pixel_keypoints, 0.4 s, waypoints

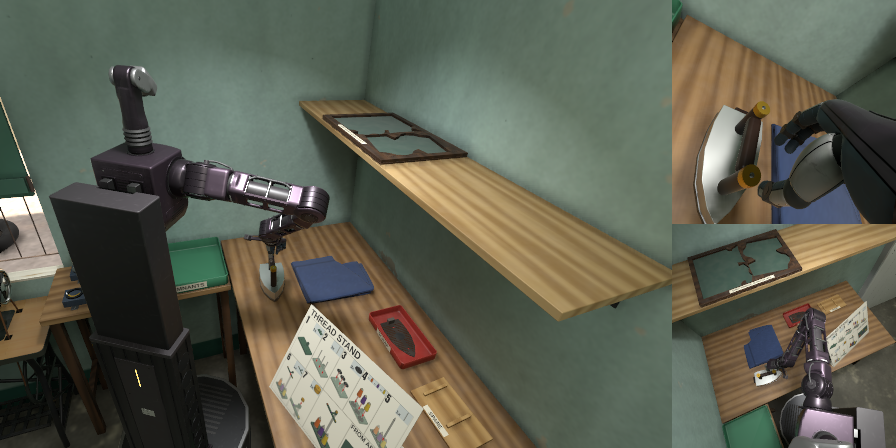R -240 121 1424, -8 85 52, 12 -51 85, 38, tips 13 14 104, 20 64 105, 5 65 105, -8 34 55, -18 33 49. Base. Camera 1048, 8 -85 -51

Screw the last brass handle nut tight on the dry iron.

R437499492435544496439534489t499500500i500500500m500500500r500500500l500500500 B500500500
